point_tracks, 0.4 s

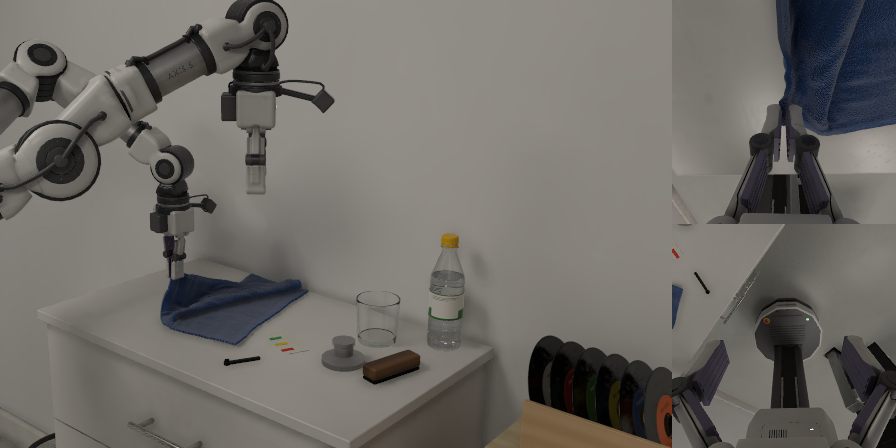R -111 -55 1215, -2 96 28, 7 28 -96, 96. L -325 94 1759, -3 96 28, 74 21 -64, 4. Camera 672, 2 -96 -28
0: (255.4, 97.6, 1.182)
1: (256.2, 174.5, 1.271)
2: (254.7, 194.0, 1.160)
10: (172.6, 212.4, 1.725)
11: (177.6, 271.1, 1.752)
12: (170.3, 268.2, 1.767)

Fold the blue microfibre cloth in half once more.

0: (255.7, 97.9, 1.182)
1: (256.4, 174.7, 1.271)
2: (254.9, 194.2, 1.160)
10: (196.5, 195.8, 1.657)
11: (200.6, 257.1, 1.683)
12: (195.0, 254.6, 1.698)
